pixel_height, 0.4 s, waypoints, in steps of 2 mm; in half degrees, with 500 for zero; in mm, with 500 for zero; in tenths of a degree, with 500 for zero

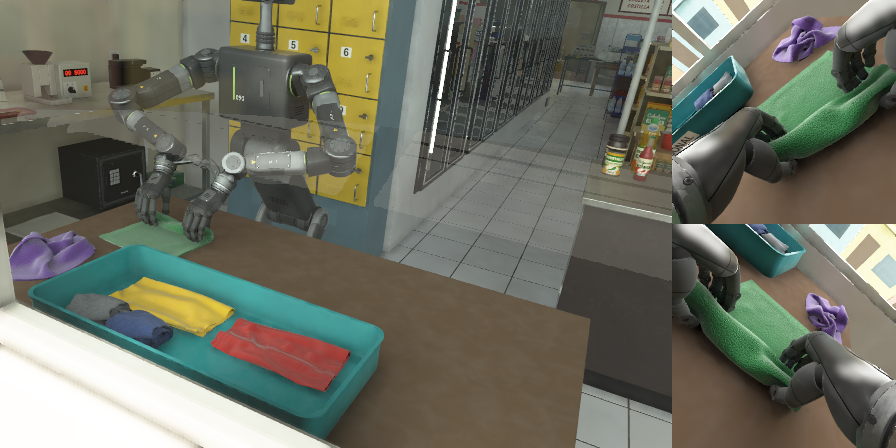R -472 641 1489, 6 100 -7, -33 -5 -94, 35, tips 15 21 125, 21 71 126, 4 70 125, -13 71 122, -27 72 109. L -341 643 1414, -10 100 1, 58 5 81, 31, tips 15 -24 125, 21 -70 125, 4 -69 126, -13 -69 122, -28 -71 109. Base. Camera 1463, 3 38 92, 100 -9 0

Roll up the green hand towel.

R159218411500500500465t503532489i499478494m500488497r500491500l500491500 L198232410500500500469t502476493i500514497m500509498r500507500l500506500
